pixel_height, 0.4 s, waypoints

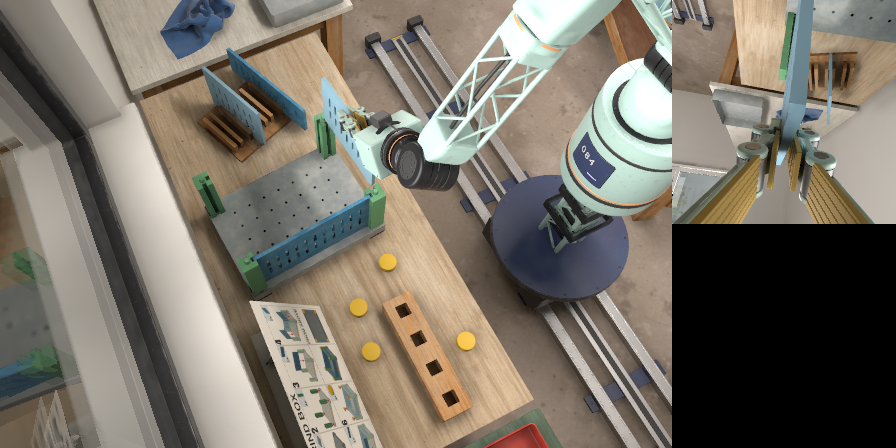R -1 1155 769, -41 57 71, -86 0 -51, 8. Camera 1545, -2 92 40, 100 3 0

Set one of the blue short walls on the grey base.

R349145266500500500492
